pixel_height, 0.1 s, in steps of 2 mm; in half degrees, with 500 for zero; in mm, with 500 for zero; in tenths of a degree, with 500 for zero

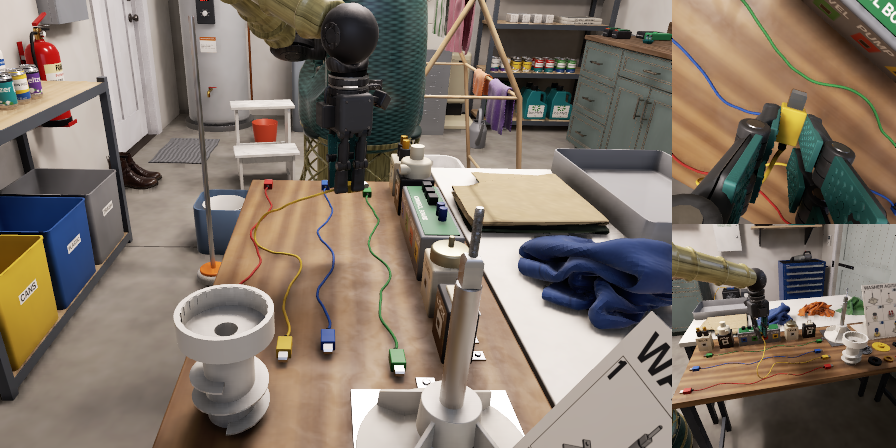R 24 307 838, 1 100 1, 36 1 -93, 18. Base. Camera 1242, 1 42 91, 100 -2 0

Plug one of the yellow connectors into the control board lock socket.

R354207451499524500482 B500500500
